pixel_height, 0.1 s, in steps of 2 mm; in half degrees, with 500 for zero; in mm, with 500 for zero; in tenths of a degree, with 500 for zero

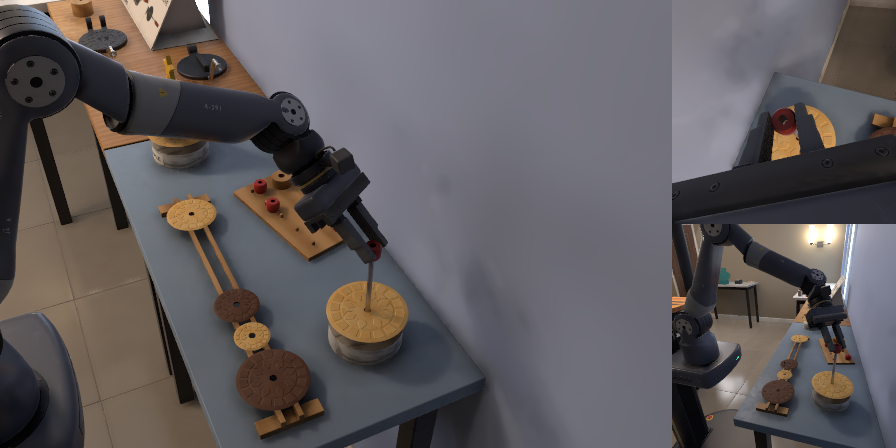R 71 665 728, 62 70 -35, -50 1 -86, 26. Base. Camera 1745, 2 65 76, 100 -3 0

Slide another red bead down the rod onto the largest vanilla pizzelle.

R370256530500500500494 B500500500
